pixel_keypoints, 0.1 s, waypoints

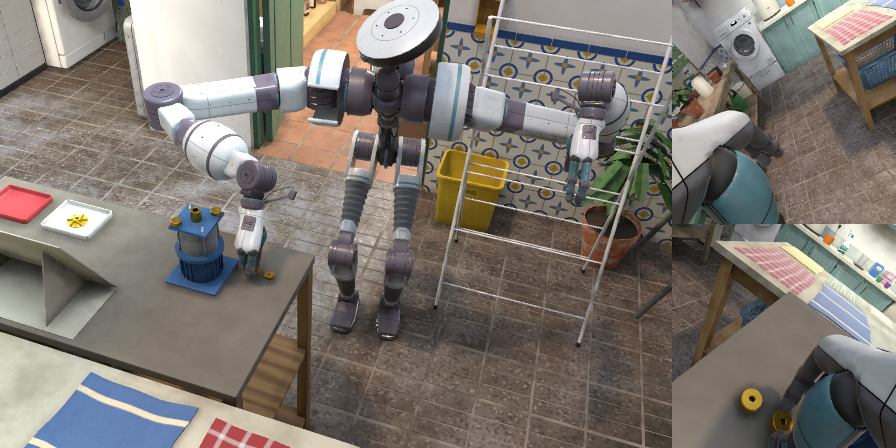R -224 121 1804, -4 78 63, -23 60 -76, 10, tips 20 37 153, 24 78 154, 9 55 79. L 624 -113 1766, -4 78 63, 17 -61 77, 119, tips 21 14 152, 30 -130 154, 6 -130 154. Base. Camera 1253, 4 -78 -63

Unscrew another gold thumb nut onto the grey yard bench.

R415514500418561498416568502t502510498i501491498m500500500 L744378500 B500500500
